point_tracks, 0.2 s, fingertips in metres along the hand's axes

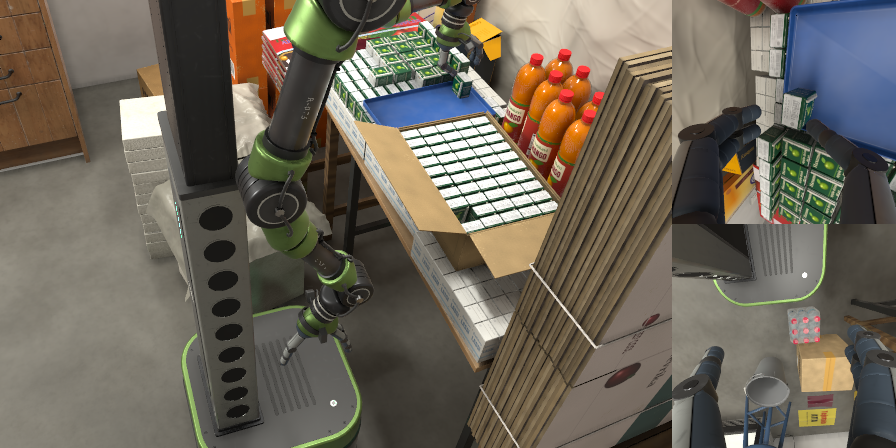R -45 287 1488, -5 69 72, 94 -20 26, 126, tips 0 -75 146, 12 74 147, -12 74 147. L 345 -430 1782, 39 50 77, -84 54 8, 48, tips 0 33 146, 12 -32 147, -12 -32 146. Base. Camera 1976, 5 -69 -72
0: (316.6, 319.6, 1.401)
1: (283.7, 358.9, 1.469)
2: (345.4, 342.4, 1.507)
3 thumb: (0.000, -0.075, 0.146)
4 index: (0.012, 0.074, 0.147)
5 middle: (-0.012, 0.074, 0.147)
10: (451.6, 31.6, 1.690)
11: (452.1, 70.8, 1.785)
12: (473.6, 56.8, 1.780)
13 thumb: (0.000, 0.033, 0.146)
14 index: (0.012, -0.032, 0.147)
15 middle: (-0.012, -0.032, 0.146)
base: (0.000, 0.000, 0.000)

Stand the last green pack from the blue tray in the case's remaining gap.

0: (316.7, 319.6, 1.401)
1: (283.7, 358.8, 1.469)
2: (345.5, 342.4, 1.507)
10: (452.9, 39.5, 1.708)
11: (450.8, 78.4, 1.803)
12: (472.3, 65.5, 1.801)
15 middle: (-0.012, -0.033, 0.146)
